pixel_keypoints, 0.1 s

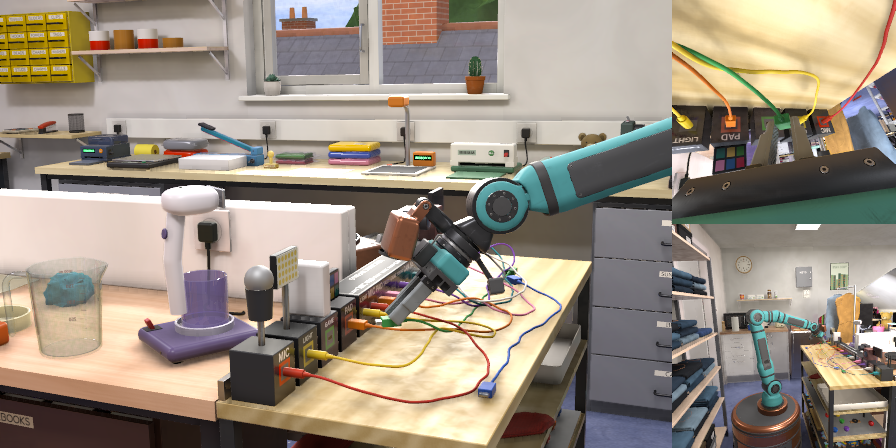R 93 136 1294, -68 73 5, 13 19 -97, 19. Base. Camera 471, -3 -98 -19

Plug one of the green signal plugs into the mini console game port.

R604551486550629493550635507 B500500500
